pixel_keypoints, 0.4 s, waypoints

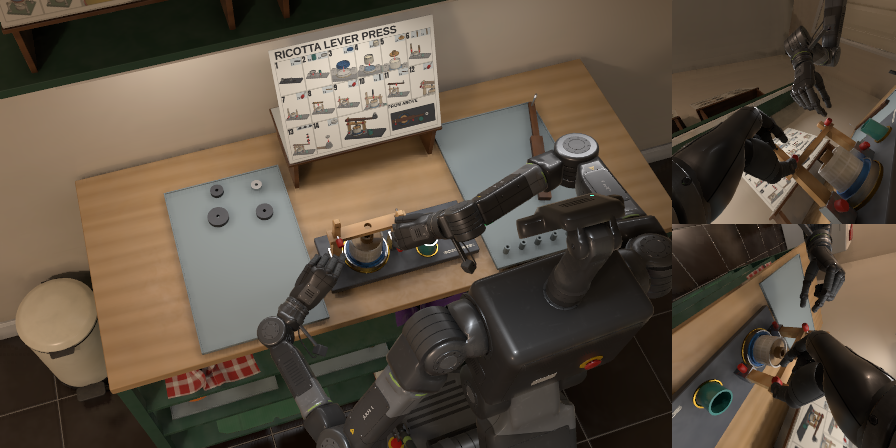R 170 24 1771, -4 -9 99, -94 33 -1, 16, tips 15 25 124, 15 68 125, 7 44 74, -10 40 66, -21 39 60. L 3 90 1744, 38 -55 75, -48 57 66, 16, tips 15 -25 124, 15 -69 126, 7 -44 74, -10 -40 66, -22 -39 59. Base. Camera 1708, 1 -51 -86

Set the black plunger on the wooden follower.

R580529492577516493566523493t500500500i500501500m500500500r500500500l500500500 L480603500497561499503551501t500500500i499500500m500500500r500500500l500500500 B500500500
